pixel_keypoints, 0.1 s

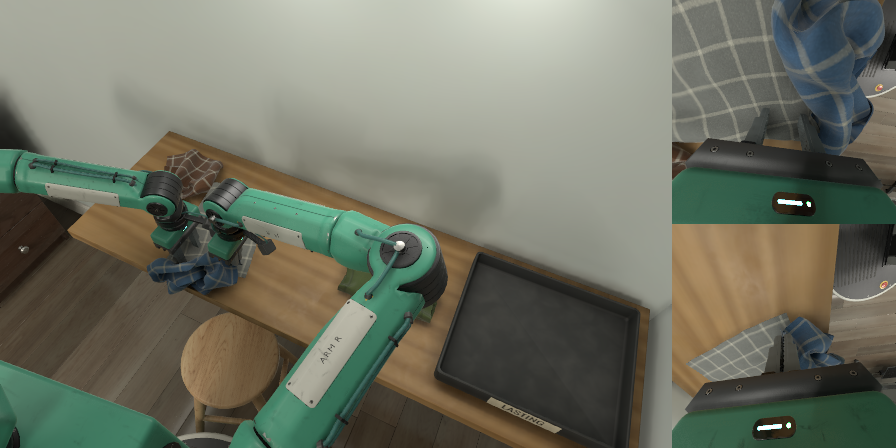R -223 75 1020, -13 54 83, -40 74 -54, 2. L -348 63 1088, 0 60 80, -44 72 -53, 43. Base. Camera 927, 0 -60 -80

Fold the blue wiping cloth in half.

R396506500401545498397553502 L339494502346553504360527500 B500500500
